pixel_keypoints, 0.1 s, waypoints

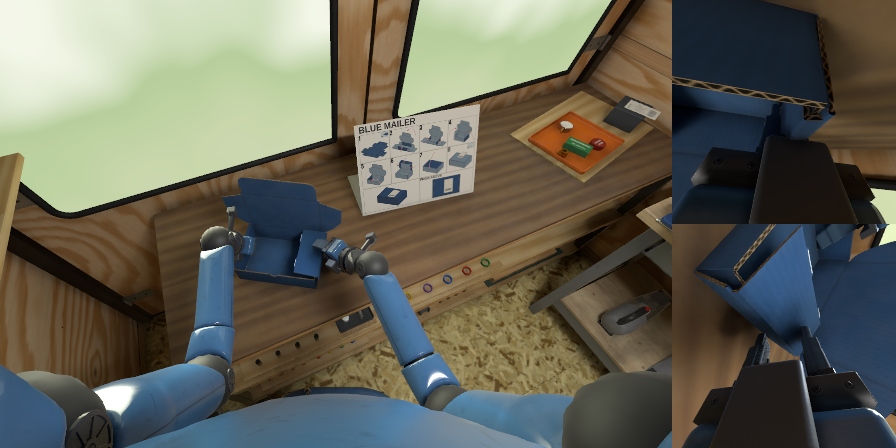R -37 76 896, -54 -11 83, -58 -67 -47, 46. L -273 68 963, 6 11 99, -99 -12 8, 13. Base. Head 0 56. Camera 860, 0 -56 -83

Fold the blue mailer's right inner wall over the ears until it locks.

R505547498490545499478528505 L398532506410532505417533506 B500500500 E502500
